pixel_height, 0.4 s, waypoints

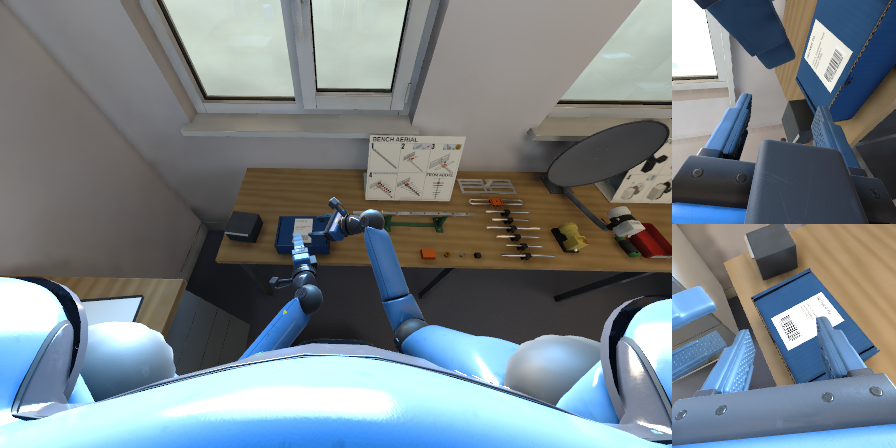R -67 673 430, -76 58 29, 35 -1 94, 65. L -130 679 362, -26 33 91, -1 94 -35, 65. Base. Camera 874, 0 83 55, 100 0 0

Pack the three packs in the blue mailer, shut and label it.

R317226203500498500500 L297244195500501500500 B500500500
